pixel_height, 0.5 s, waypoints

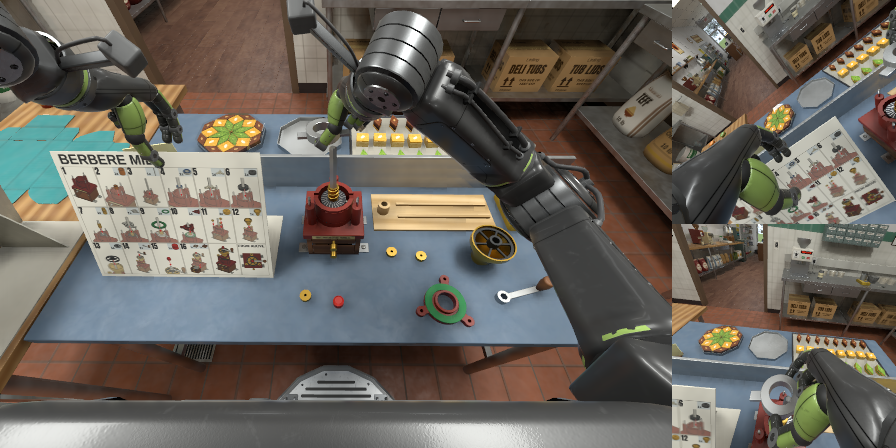R -19 285 397, -48 87 11, 26 2 96, 34, tips 15 13 114, 15 79 114, 6 45 63, -10 43 56, -22 41 51. L -272 277 347, 0 100 0, 0 0 -100, 42, tips 15 -18 125, 24 -75 126, 6 -75 125, -9 -40 66, -21 -39 60. Base. Head 0 54. Camera 619, 0 81 58, 100 0 0

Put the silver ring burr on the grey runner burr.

R333167241500502500485t501510499i501489498m500500501r500499500l501500500 L163146342t500499500i500500500m500500500r500500500l500500500 B500500500
